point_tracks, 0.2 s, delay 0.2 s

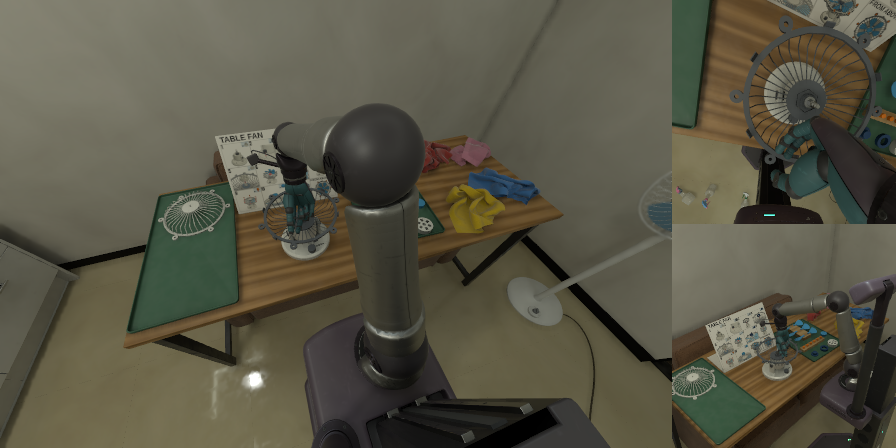R -121 14 630, -5 100 -3, 10 3 99, 23, tips 15 28 124, 24 66 125, 6 66 125, -10 40 66, -21 39 60. Base. Camera 707, 0 -62 -79
0: (294.2, 185.5, 0.633)
1: (289.7, 227.8, 0.609)
2: (294.1, 228.0, 0.651)
3: (0.015, 0.028, 0.124)
4: (0.024, 0.066, 0.125)
5: (0.006, 0.066, 0.125)
6: (-0.010, 0.040, 0.066)
7: (-0.021, 0.039, 0.060)
base: (0.000, 0.000, 0.000)

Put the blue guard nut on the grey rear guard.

0: (297.4, 175.4, 0.611)
1: (293.8, 219.3, 0.572)
2: (300.3, 219.6, 0.650)
3: (0.015, 0.007, 0.124)
4: (0.024, 0.085, 0.125)
5: (0.006, 0.085, 0.125)
7: (-0.022, 0.039, 0.059)
